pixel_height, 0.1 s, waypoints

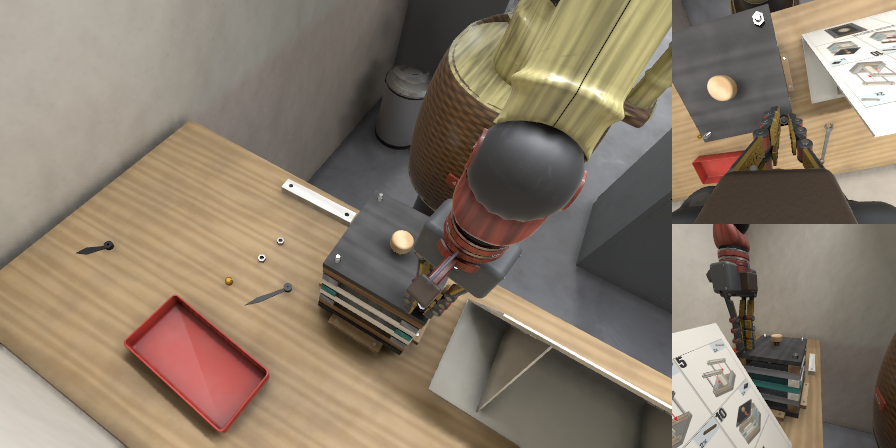R 167 498 206, 0 100 0, 74 0 -67, 12. Base. Camera 695, 7 83 55, 100 -8 0

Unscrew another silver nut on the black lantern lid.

R425301196500495500507 B500500500
